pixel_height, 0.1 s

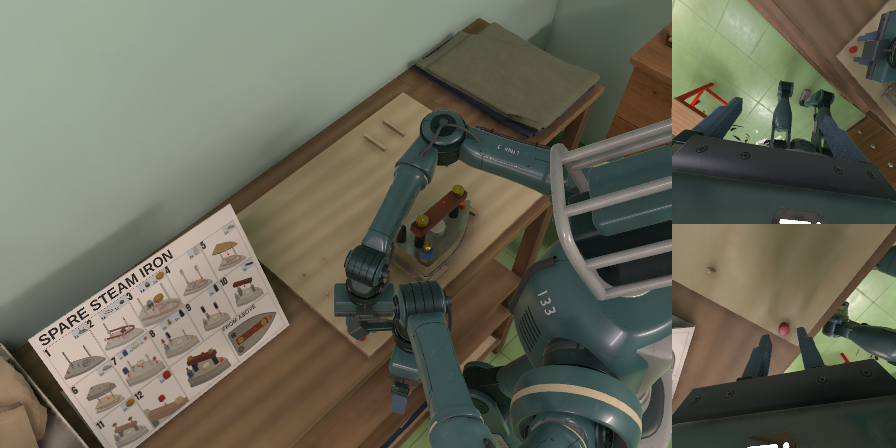R 54 1303 748, 0 100 0, 100 0 0, 36. L 117 1095 543, 0 100 0, 30 0 95, 110. Base. Camera 1361, 0 79 61, 100 0 0

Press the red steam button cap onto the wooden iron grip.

R361325057500500500500 L407372266
